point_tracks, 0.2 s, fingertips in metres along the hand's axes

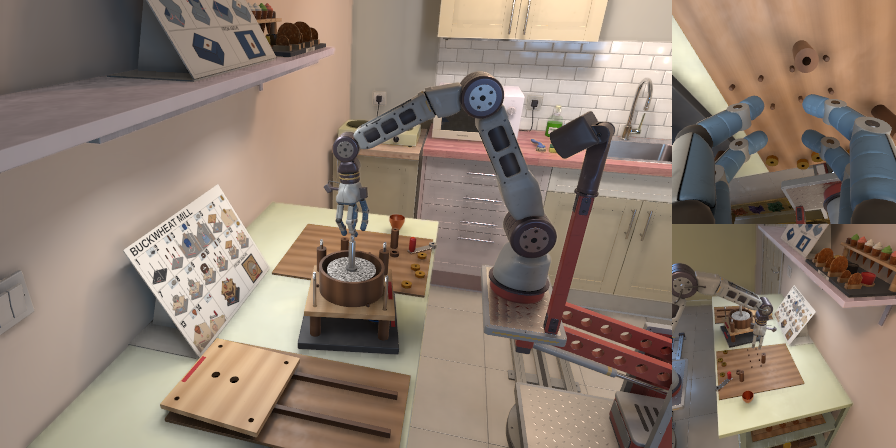R 53 14 1403, 8 93 36, 51 -35 79, 34, tips 18 -25 147, 18 25 147, -18 25 146, -18 -24 146. Base. Camera 746, 1 -90 -43
0: (349.7, 189.9, 1.361)
1: (348.3, 231.0, 1.382)
2: (356.8, 224.7, 1.425)
3 thumb: (0.018, -0.025, 0.147)
4 index: (0.018, 0.025, 0.147)
5 middle: (-0.018, 0.025, 0.146)
6 ring: (-0.018, -0.024, 0.146)
base: (0.000, 0.000, 0.000)

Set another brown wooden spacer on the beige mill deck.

0: (345.4, 195.1, 1.399)
1: (342.5, 234.8, 1.422)
2: (353.9, 229.4, 1.458)
6 ring: (-0.018, -0.024, 0.147)
